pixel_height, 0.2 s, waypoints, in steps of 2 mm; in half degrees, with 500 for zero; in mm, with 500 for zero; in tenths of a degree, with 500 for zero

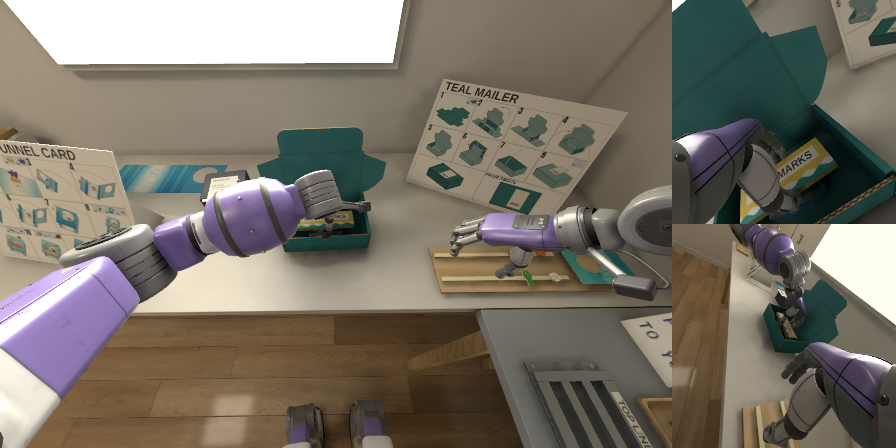R 275 390 200, 0 100 0, -80 0 60, 68, tips 15 5 125, 21 88 125, 4 88 125, -12 89 122. L -21 470 367, 0 100 0, 7 0 -100, 45, tips 16 -16 124, 21 -76 126, 4 -76 126, -12 -76 121. Base. Camera 1329, 0 80 59, 100 0 0

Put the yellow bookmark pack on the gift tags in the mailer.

R477260470500500500501t500500500i500501500m500500500r500500500 L328219425500500500486t499486498i499508499m500505499r500501500 B500500500
